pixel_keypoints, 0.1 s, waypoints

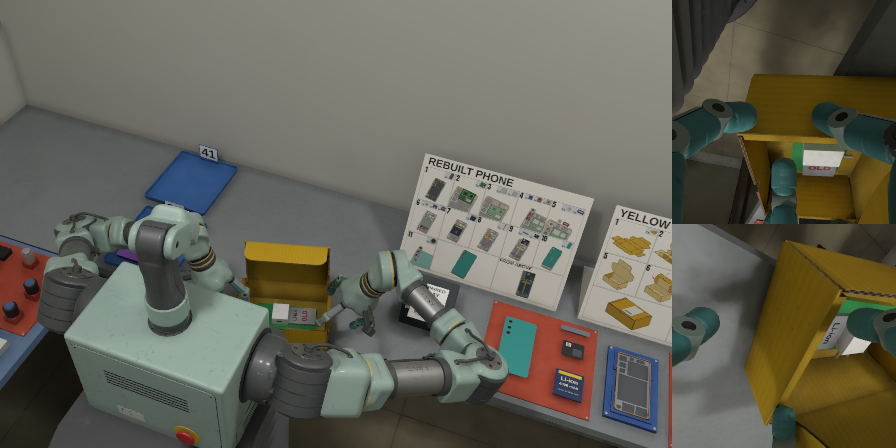R -1 207 1605, -51 47 72, -81 -55 -21, 90, tips 0 -53 147, 45 26 146, -47 27 147. L -245 194 1581, 28 74 61, -42 -48 77, 41, tips 0 29 147, 25 -14 146, -25 -14 146. Base. Camera 2151, 6 -71 -71

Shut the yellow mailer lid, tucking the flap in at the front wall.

R526601505517651502481617505t500500500i500500500m497484500 L378583513394624514403648511t500500500i500500500m500500500 B500500500
